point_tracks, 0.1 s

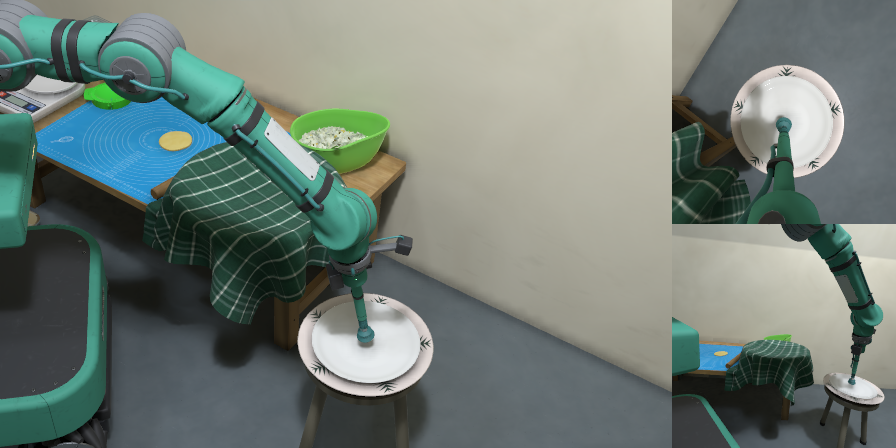R 54 203 1514, 14 69 71, 21 68 -70, 40. Camera 1457, 5 -76 -65
0: (356.7, 292.9, 1.429)
1: (360.6, 321.7, 1.535)
2: (368.2, 347.2, 1.493)

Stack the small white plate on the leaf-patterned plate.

0: (347.5, 282.3, 1.403)
1: (356.4, 307.8, 1.513)
2: (364.3, 334.3, 1.473)
